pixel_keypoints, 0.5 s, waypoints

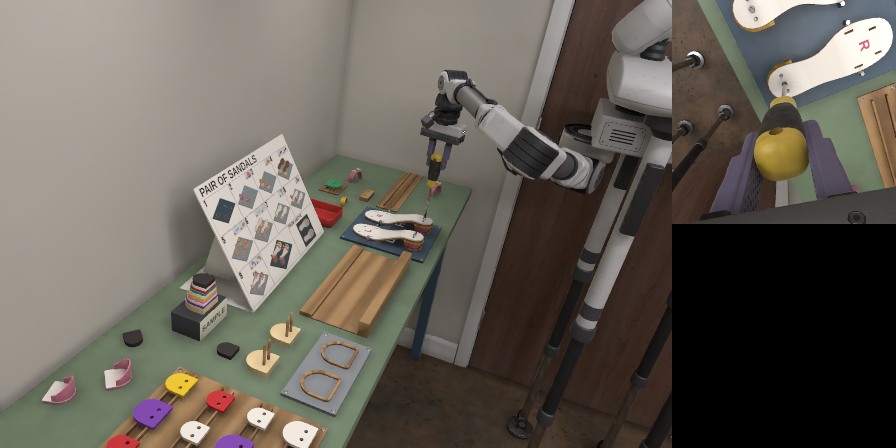R 280 -170 1521, -11 88 47, -84 -34 43, 31. Base. Camera 761, 11 -88 -47

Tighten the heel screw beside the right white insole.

R607347499599413495598405504
